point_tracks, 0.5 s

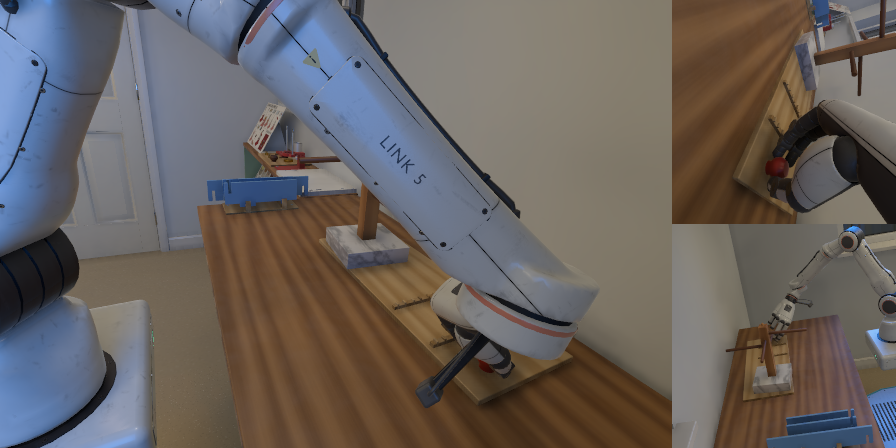R 232 199 519, 53 70 48, -29 -38 88, 26, tips 21 42 176, 34 91 178, 8 89 178, -14 57 88, -30 57 79. Base. Camera 404, 6 -92 -38
0: (459.5, 307.5, 0.462)
1: (498.4, 364.6, 0.499)
2: (477.6, 342.9, 0.540)
3: (0.021, 0.042, 0.176)
4: (0.034, 0.091, 0.178)
5: (0.008, 0.089, 0.178)
6: (-0.014, 0.057, 0.088)
7: (-0.030, 0.057, 0.079)
base: (0.000, 0.000, 0.000)

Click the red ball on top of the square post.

0: (457.9, 292.9, 0.452)
1: (494.0, 348.6, 0.496)
2: (479.8, 334.4, 0.523)
3: (0.022, 0.057, 0.172)
4: (0.033, 0.083, 0.176)
5: (0.008, 0.082, 0.175)
6: (-0.014, 0.059, 0.081)
7: (-0.030, 0.059, 0.073)
